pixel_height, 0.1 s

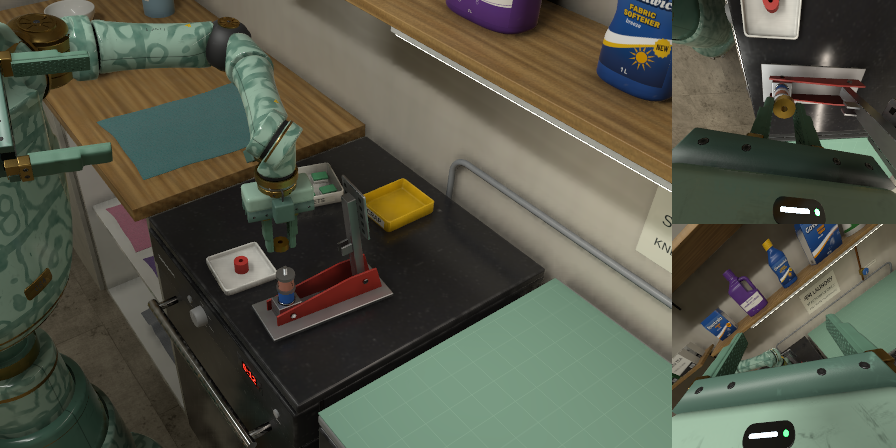R -245 366 633, 92 8 39, 34 37 -87, 110. L -88 805 939, 1 100 1, 95 -1 32, 28. Base. Camera 973, 1 63 78, 100 -1 0

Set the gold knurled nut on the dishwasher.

R087104608500500500500 L272224168500516501472 B500500500
